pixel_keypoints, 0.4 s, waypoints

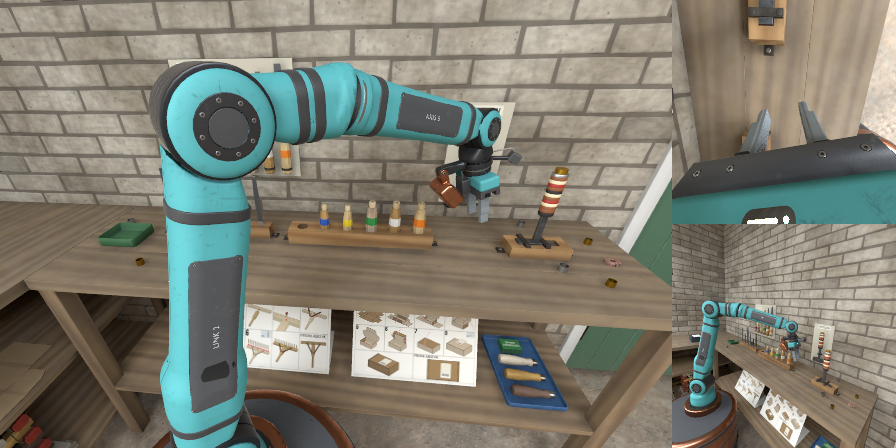R 364 -29 771, 27 81 52, 18 49 -85, 40. Camera 507, -1 -87 -49

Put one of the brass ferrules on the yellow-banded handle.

R723456444706514444717534439
